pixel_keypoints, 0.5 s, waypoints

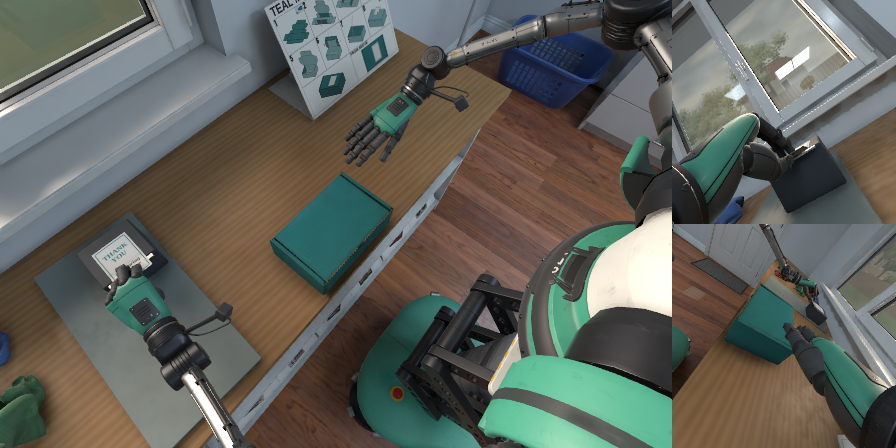R 113 -175 844, -16 56 81, -75 46 -47, 29, tips 56 104 74, 27 143 96, 4 153 102, -17 145 97, -40 123 85. L -397 97 687, -59 -31 75, 35 74 58, 0, tips 15 -39 124, 24 -51 125, 6 -51 124, -10 -41 59, -21 -41 53. Base. Camera 1545, 3 -46 -89

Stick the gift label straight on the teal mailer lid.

R560331500553385502537398498m500500500r500500500l500500500 L290587453286551460279541460t501486495i498509496m499506496r500499498l500499498 B500500500
